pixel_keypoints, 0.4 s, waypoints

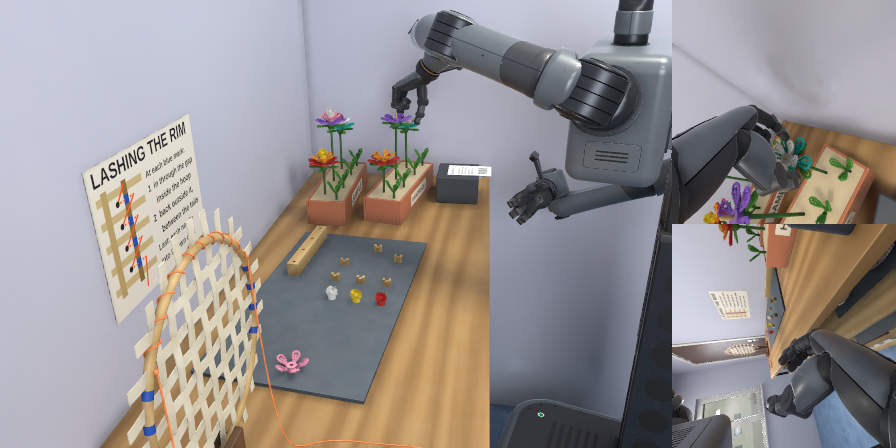R 466 -66 1434, -11 -3 -99, -80 59 7, 50, tips 17 13 124, 27 79 125, 6 80 125, -16 80 121. L 199 -296 1661, -8 93 36, 68 31 -67, 31, tips 17 -14 123, 27 -80 125, 6 -44 74, -13 -40 66. Base. Camera 1491, -5 -91 -41

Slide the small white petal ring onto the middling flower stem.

R683461500706442500679471501t500499500i500501500m500500500r500500500 L576274501575343503565339498t500492500i499507500m500500496r500500496 B500500501
